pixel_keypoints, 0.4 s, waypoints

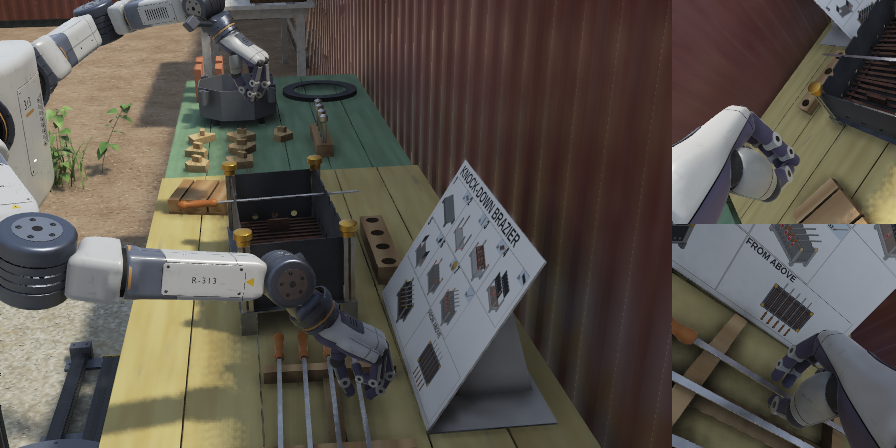R 36 243 1196, 1 92 40, 100 -4 6, 14, tips 15 32 125, 24 61 125, 6 61 125, -9 40 66, -21 39 59. L -188 -282 1778, 2 92 39, -95 -10 29, 0, tips 14 -43 121, 23 -49 125, 5 -50 125, -10 -42 60, -21 -40 55. Base. Camera 732, -2 -92 -39

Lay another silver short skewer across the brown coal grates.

R523644503517749503529748502t500508500i500493500m500493500r500500500l500500499 L411227500t500501500i500501499m500501499l501500499 B500500500
